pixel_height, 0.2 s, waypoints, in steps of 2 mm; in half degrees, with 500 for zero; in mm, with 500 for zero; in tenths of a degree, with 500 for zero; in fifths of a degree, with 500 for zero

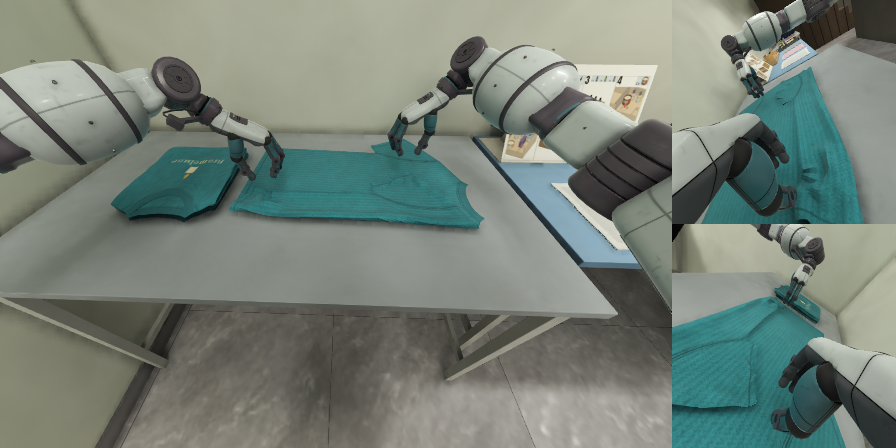R 234 346 668, 0 100 -1, -100 0 -1, 37, tips 22 30 153, 30 87 154, 6 88 154. L -208 350 542, 5 100 1, -97 5 -26, 39, tips 22 -29 153, 30 -88 154, 6 -89 154. Base. Head 2 46. Camera 1222, 0 72 70, 100 0 0

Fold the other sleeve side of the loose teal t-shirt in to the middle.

R408146440500507500499t500499500i500500500m500498500 L261168438500495500496t500497500i500501500m500501500 B500500500
